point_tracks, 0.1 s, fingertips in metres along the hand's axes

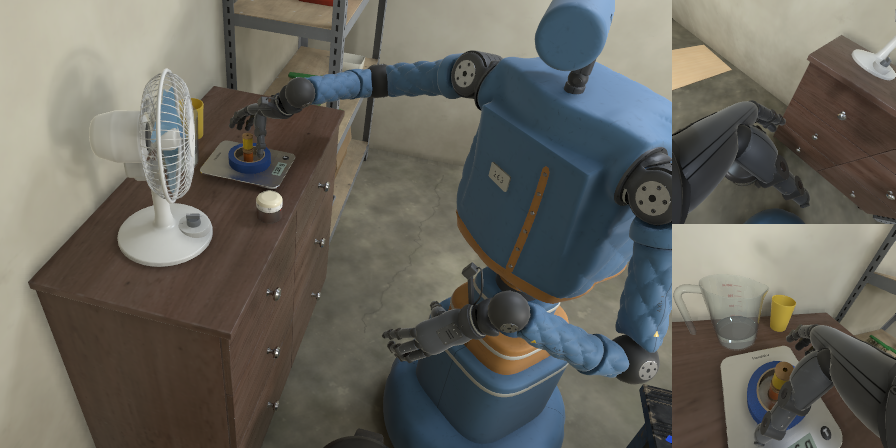R -232 -219 1506, -40 81 43, -54 -59 60, 96, tips 18 -25 116, 30 118 115, 6 118 117, -19 117 115. L 156 200 1167, -28 2 96, 80 -55 24, 96, tips 17 13 122, 29 -106 123, 6 -107 125, -18 -107 121. Camera 1722, 7 -76 -64
0: (262.5, 98.3, 1.454)
1: (256.5, 151.0, 1.471)
2: (236.9, 128.6, 1.541)
3 thumb: (0.018, -0.025, 0.116)
4 index: (0.030, 0.118, 0.115)
5 middle: (0.006, 0.118, 0.117)
6 ring: (-0.019, 0.117, 0.115)
10: (439.0, 331.6, 1.051)
11: (433.7, 305.0, 1.181)
12: (390.0, 339.0, 1.153)
13 thumb: (0.017, 0.013, 0.122)
14 index: (0.029, -0.106, 0.123)
15 middle: (0.006, -0.107, 0.125)
16 ring: (-0.018, -0.107, 0.121)

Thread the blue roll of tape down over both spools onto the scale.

0: (270.1, 83.8, 1.444)
1: (262.1, 136.7, 1.457)
2: (242.1, 114.7, 1.527)
3 thumb: (0.017, -0.026, 0.115)
4 index: (0.030, 0.118, 0.116)
5 middle: (0.006, 0.119, 0.117)
6 ring: (-0.019, 0.120, 0.113)
10: (439.1, 331.6, 1.052)
11: (433.8, 305.0, 1.181)
12: (390.0, 338.9, 1.153)
